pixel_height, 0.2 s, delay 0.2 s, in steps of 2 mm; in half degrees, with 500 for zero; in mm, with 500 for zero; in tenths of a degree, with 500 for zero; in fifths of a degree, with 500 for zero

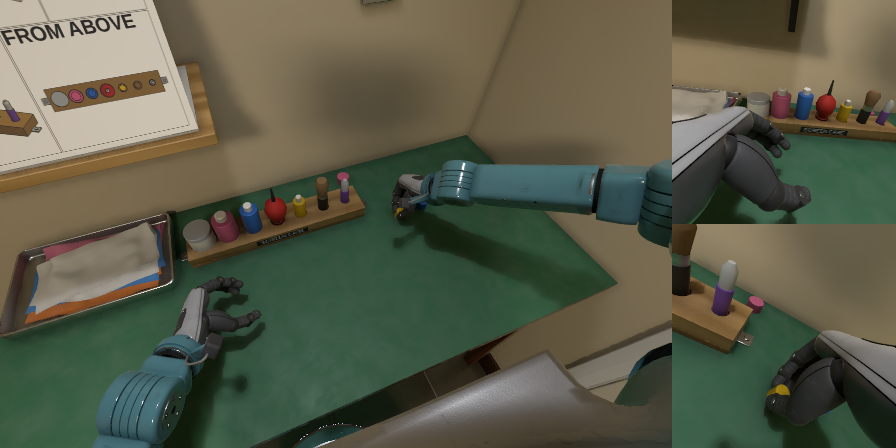R 152 584 484, -17 98 -3, -14 0 99, 10, tips 16 33 123, 21 56 124, 4 60 125. L -164 531 231, 58 67 47, 63 0 -78, 52, tips 15 -14 124, 21 -81 126, 4 -80 125. Base. Head -20 53. Camera 1365, 0 80 61, 100 0 0

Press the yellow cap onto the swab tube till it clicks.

R398207397504500494490t502527488i499486493m500486494 L243300417t500500500i500500500m500500500 B500500500
